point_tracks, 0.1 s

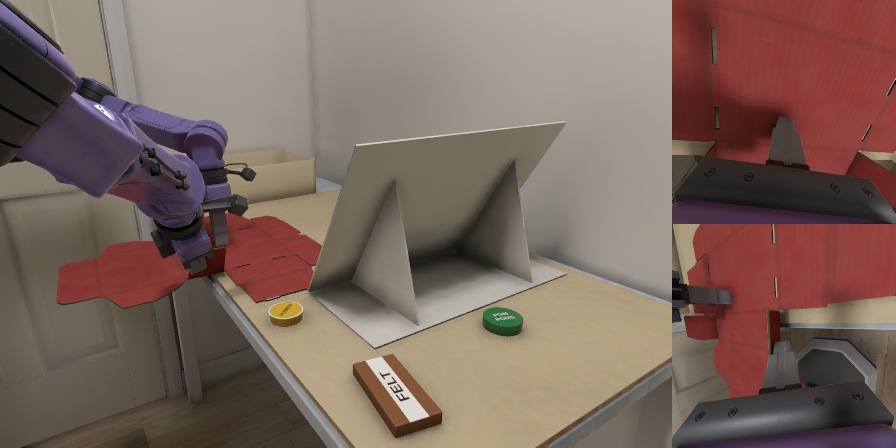R -241 69 762, -8 57 82, 55 71 -45, 0. L -249 34 956, 9 98 20, 49 13 -86, 0. Base. Camera 1112, -2 -95 -31
0: (181.2, 223.5, 0.664)
1: (193.1, 258.9, 0.767)
2: (197.8, 267.6, 0.758)
10: (211.8, 183.9, 0.932)
11: (221.4, 239.6, 0.948)
12: (219.0, 238.1, 0.965)
base: (0.000, 0.000, 0.000)

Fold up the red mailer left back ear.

0: (175.3, 209.3, 0.694)
1: (187.3, 245.1, 0.797)
2: (191.8, 253.4, 0.788)
10: (211.8, 185.4, 0.934)
11: (221.2, 241.0, 0.949)
12: (218.7, 239.6, 0.966)
